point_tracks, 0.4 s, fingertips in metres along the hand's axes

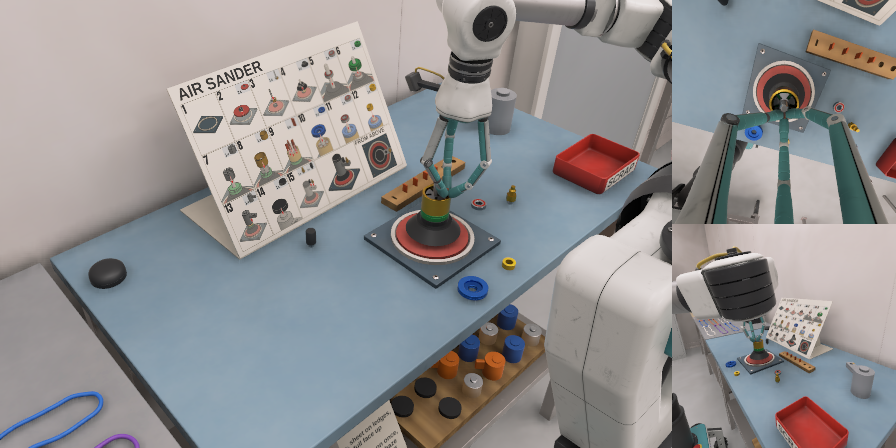R 182 -56 1014, -3 77 64, 87 -30 40, 2, tips 0 -7 200, 8 4 200, -5 3 200. Base. Camera 705, -1 -78 -62
0: (458.5, 124.1, 0.937)
1: (441.8, 190.2, 1.009)
2: (452.6, 186.4, 1.018)
3 thumb: (0.000, -0.007, 0.200)
4 index: (0.008, 0.004, 0.200)
5 middle: (-0.005, 0.003, 0.200)
base: (0.000, 0.000, 0.000)

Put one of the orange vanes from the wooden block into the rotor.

0: (458.6, 123.9, 0.936)
1: (439.9, 190.7, 1.007)
2: (454.6, 185.6, 1.019)
3 thumb: (0.000, -0.012, 0.199)
4 index: (0.012, 0.007, 0.199)
5 middle: (-0.010, 0.006, 0.200)
